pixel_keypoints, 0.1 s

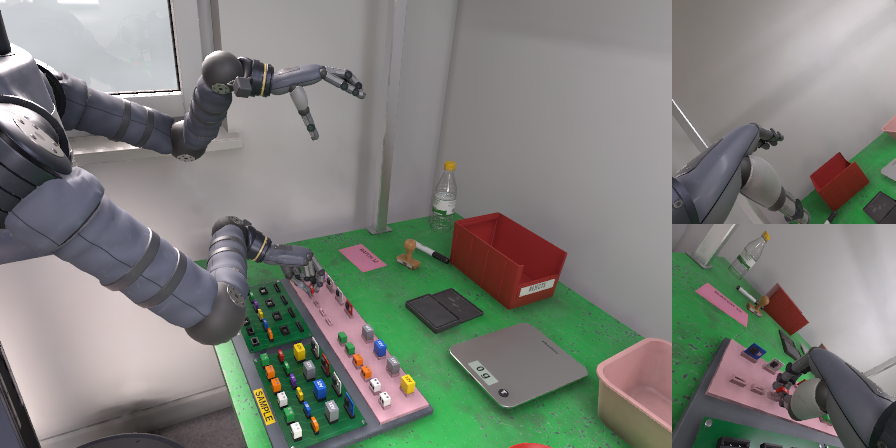R -61 144 1077, 36 87 33, 92 -39 0, 0, tips 10 43 122, 24 54 126, 7 59 127, -10 43 56, -22 42 51. L 1 -212 906, 63 62 47, -75 64 16, 96, tips 15 12 123, 21 -106 124, 4 -106 125, -13 -107 122, -28 -104 102. Base. Camera 1421, 3 -89 -46

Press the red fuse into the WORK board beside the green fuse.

R450526509469597502477592502t504510497i498494498m499491496r500500500l500500500 L458262500
